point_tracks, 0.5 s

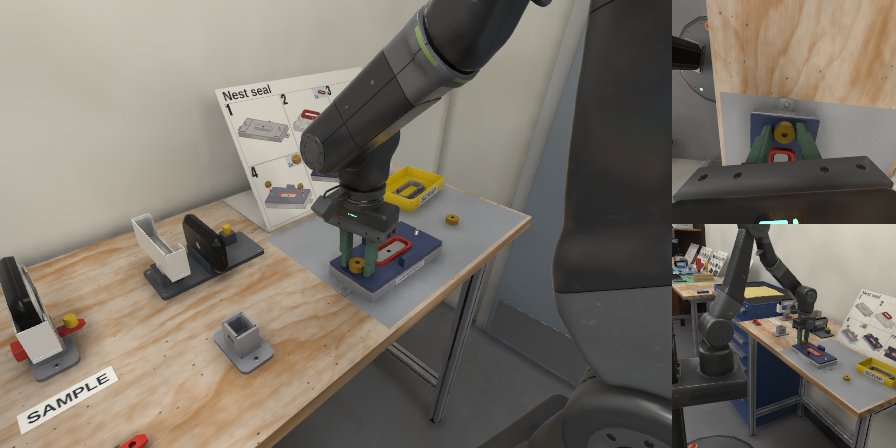R 37 67 639, -2 85 53, -82 -32 48, 34. Base. Camera 440, 2 -85 -53
0: (360.6, 200.0, 0.575)
1: (370.6, 268.3, 0.626)
2: (343.7, 256.5, 0.652)
base: (0.000, 0.000, 0.000)

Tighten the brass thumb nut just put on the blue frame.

0: (360.5, 199.9, 0.575)
1: (361.8, 264.5, 0.634)
2: (352.1, 259.9, 0.644)
